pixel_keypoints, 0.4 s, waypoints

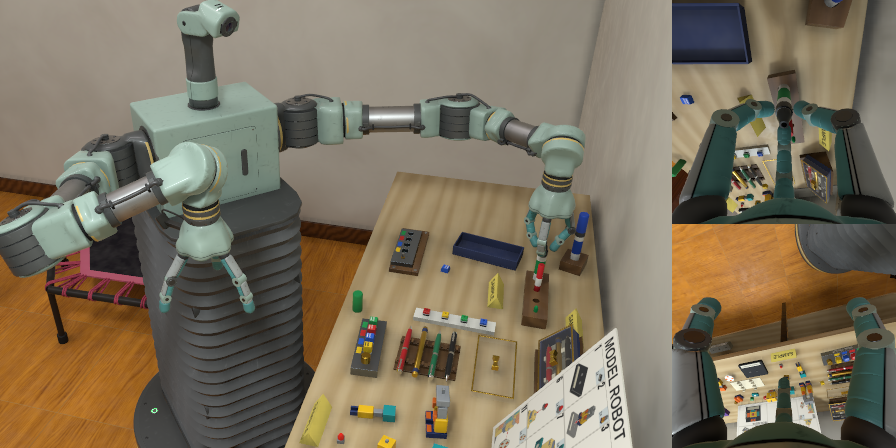R -218 116 1196, -1 85 53, 87 -26 43, 142, tips 0 -82 147, 71 41 147, -71 41 147. L 455 47 1504, 0 85 53, 100 -3 5, 26, tips 0 21 147, 18 -11 146, -18 -10 146. Base. Camera 944, 1 -85 -53

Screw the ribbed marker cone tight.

R368511500330619500417577500 L715460500708524509703537491t500500500i500500500m500500500 B500500500
